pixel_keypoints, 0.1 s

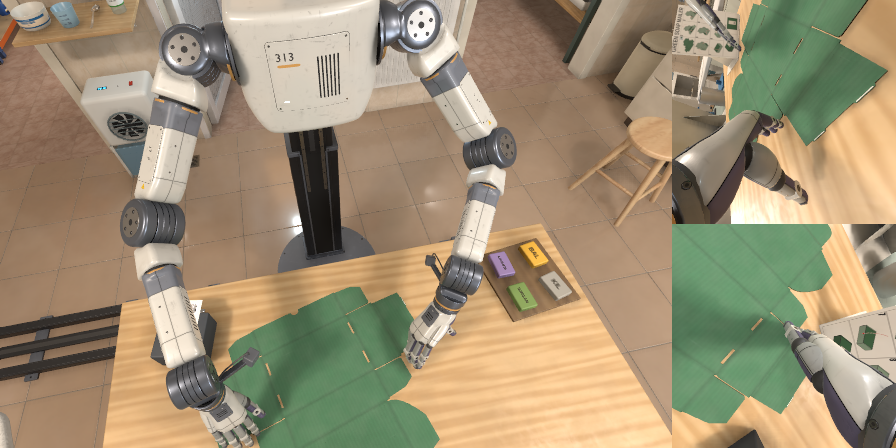R -231 383 846, -23 12 96, 46 89 0, 28, tips 55 104 74, 26 141 100, 4 153 102, -18 145 98, -39 121 88. L 233 292 919, 33 73 60, 88 -47 9, 96, tips 15 12 123, 21 -106 124, 4 -106 125, -13 -107 122, -28 -104 102. Base. Camera 1762, -4 -56 -82

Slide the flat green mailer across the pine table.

R396783513393739511404770511t500500500i500502497m500500500r500500500l500502497 L583636511613661509573696509 B500500500
